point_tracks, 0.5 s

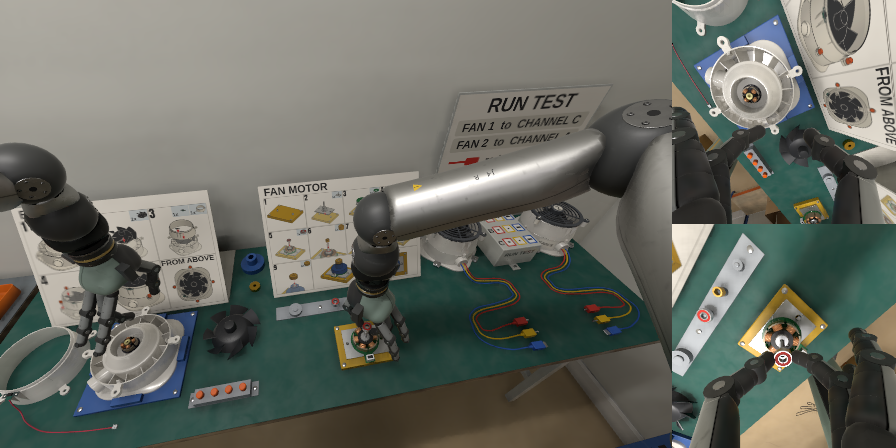R 68 221 596, 2 75 66, 82 36 -44, 16, tips 0 -19 144, 23 79 145, 0 15 146, -23 78 145. L -399 158 561, 0 73 68, 34 -64 69, 43, tips 0 32 145, 23 -101 130, 0 -29 147, -23 -101 130. Base. Camera 656, 0 -74 -68
0: (369.7, 292.6, 0.517)
1: (359.2, 320.6, 0.604)
2: (373.8, 329.4, 0.588)
3: (0.000, -0.019, 0.144)
4: (0.023, 0.079, 0.145)
5: (0.000, 0.015, 0.146)
6: (-0.023, 0.078, 0.145)
10: (106.3, 263.1, 0.480)
11: (152.0, 288.0, 0.583)
12: (126.1, 313.9, 0.539)
13: (0.000, 0.032, 0.145)
14: (0.023, -0.101, 0.130)
15: (0.000, -0.029, 0.147)
16: (-0.023, -0.101, 0.130)
base: (0.000, 0.000, 0.000)

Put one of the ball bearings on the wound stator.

0: (369.6, 294.0, 0.520)
1: (362.0, 323.4, 0.604)
2: (370.6, 328.6, 0.595)
3: (0.000, -0.010, 0.142)
5: (0.000, 0.003, 0.142)
10: (106.5, 262.9, 0.480)
11: (152.0, 288.0, 0.583)
12: (126.3, 313.7, 0.539)
14: (0.023, -0.103, 0.130)
16: (-0.023, -0.103, 0.130)
